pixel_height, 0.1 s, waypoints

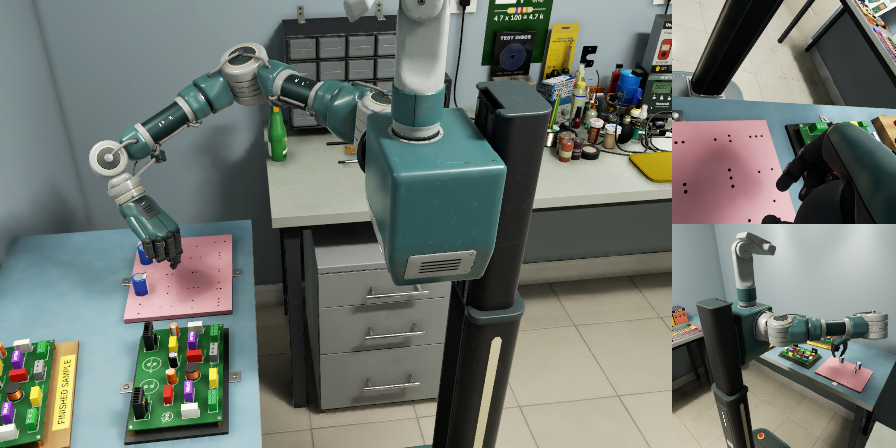R -340 805 1053, -1 100 -2, 81 0 -59, 12, tips 15 28 124, 15 66 126, 6 43 74, -10 40 66, -21 40 59. Base. Camera 885, 0 56 83, 100 0 0

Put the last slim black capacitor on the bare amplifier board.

R168236070499495500501t500500500i500500500m500500500r500500500l501500498 B500499500
